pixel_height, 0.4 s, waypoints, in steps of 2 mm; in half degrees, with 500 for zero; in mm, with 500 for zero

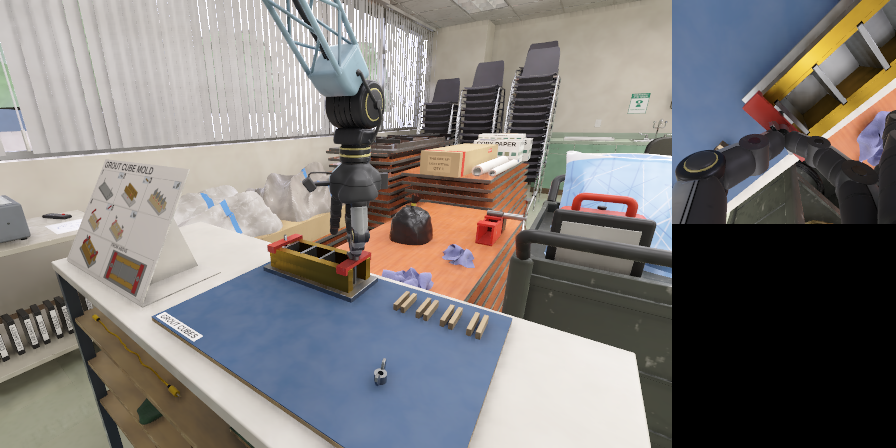R 35 251 631, 0 100 4, -13 -4 99, 0, tips 0 -11 171, 30 107 171, 0 10 175, -30 109 169. Camera 1220, -1 31 95, 100 2 0

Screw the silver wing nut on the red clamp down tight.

R353246484500580500508t500493503i500502499m500504501r500500500
